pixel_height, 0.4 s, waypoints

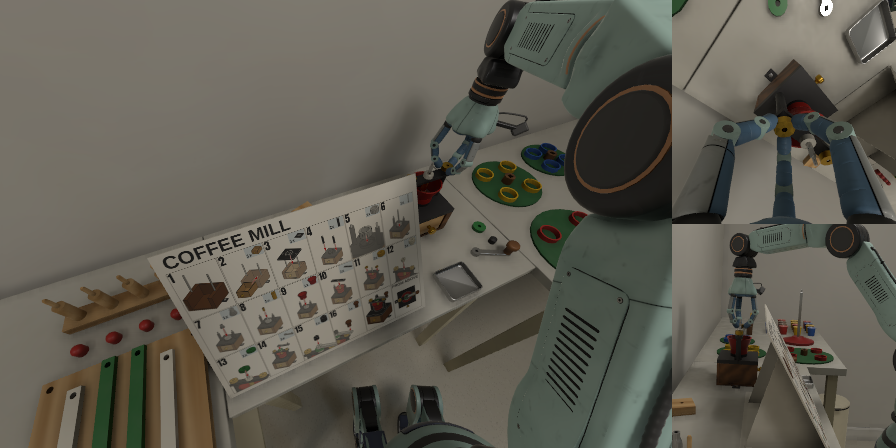R 260 381 470, -11 99 -5, -77 -12 -63, 18, tips 0 -17 146, 15 10 146, -15 9 146. Camera 557, 0 79 61, 100 0 0

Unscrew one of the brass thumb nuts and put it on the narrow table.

R447164176506445503485t501511495i487489492m515491492
